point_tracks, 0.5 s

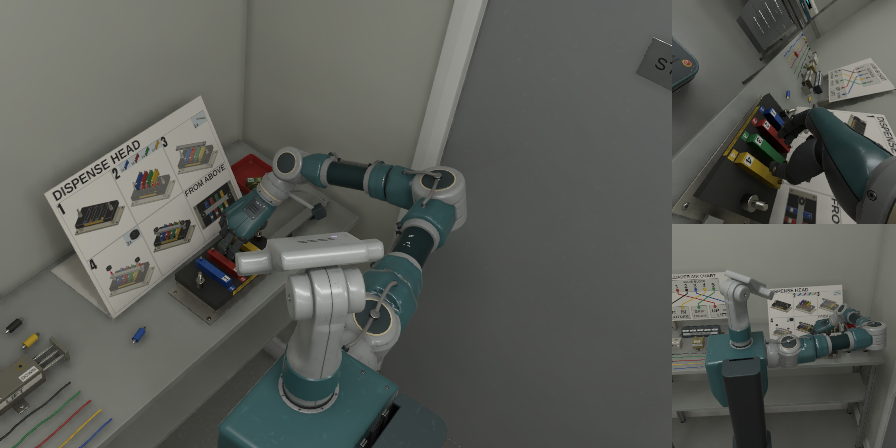R -210 45 1628, -39 51 77, -59 50 -63, 37, tips 16 20 125, 24 74 126, 6 70 125, -10 41 65, -21 39 59. Base. Camera 1331, 12 -68 -73
0: (253.6, 215.0, 1.536)
1: (245.1, 237.4, 1.646)
2: (227.4, 251.4, 1.610)
3: (0.016, 0.020, 0.125)
4: (0.024, 0.074, 0.126)
5: (0.006, 0.070, 0.125)
6: (-0.010, 0.041, 0.065)
7: (-0.021, 0.039, 0.059)
base: (0.000, 0.000, 0.000)

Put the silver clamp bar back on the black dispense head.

0: (264.6, 194.0, 1.531)
1: (260.5, 221.1, 1.640)
2: (238.5, 229.2, 1.610)
3: (0.015, 0.021, 0.125)
4: (0.024, 0.072, 0.125)
5: (0.006, 0.072, 0.125)
6: (-0.010, 0.041, 0.066)
